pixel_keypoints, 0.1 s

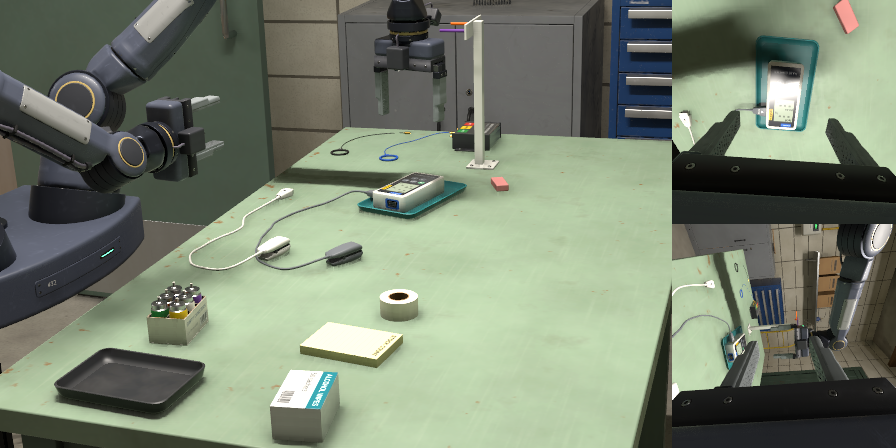R -184 -149 1661, 50 -30 81, -5 -95 -32, 57. L 125 -190 1875, 5 94 33, 80 16 -57, 99. Camera 1417, -5 -94 -33

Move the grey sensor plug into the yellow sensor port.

L571212498603325498544315498
